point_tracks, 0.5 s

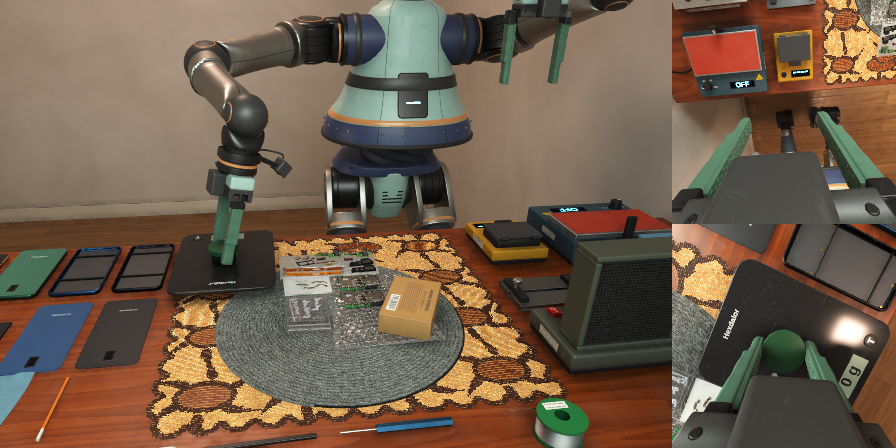R -191 44 873, -23 93 28, -46 -36 82, 49. L 342 -261 919, -1 92 40, -99 5 -13, 80. Camera 1186, 1 -92 -40
0: (233.6, 180.7, 0.839)
1: (227.3, 257.2, 0.845)
2: (215.9, 241.1, 0.901)
10: (539.2, 1.9, 0.870)
11: (501.3, 76.0, 0.912)
12: (554.5, 75.2, 0.925)

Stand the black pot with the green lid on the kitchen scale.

0: (233.6, 180.6, 0.839)
1: (230.1, 261.0, 0.832)
2: (213.5, 237.6, 0.913)
10: (539.3, 1.9, 0.870)
11: (501.4, 76.0, 0.912)
12: (554.6, 75.2, 0.925)
